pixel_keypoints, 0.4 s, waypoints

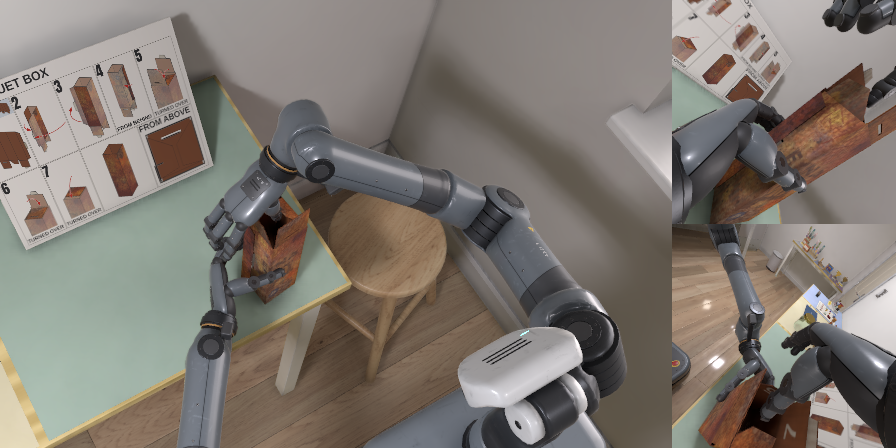R -141 12 1320, -13 45 88, -77 52 -38, 92, tips 17 -7 124, 29 102 125, 6 102 125, -18 102 122. L -139 54 1459, 76 -52 39, 64 73 -25, 74, tips 17 3 124, 27 -88 125, 6 -87 125, -16 -87 121. Base. Camera 1482, 13 -45 -88

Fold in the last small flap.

R391479479419501482361558479t500499501i500500500m500500500r500500500 L369597500437568502410520499t499489502i500503500m500507499r500504500 B500500500
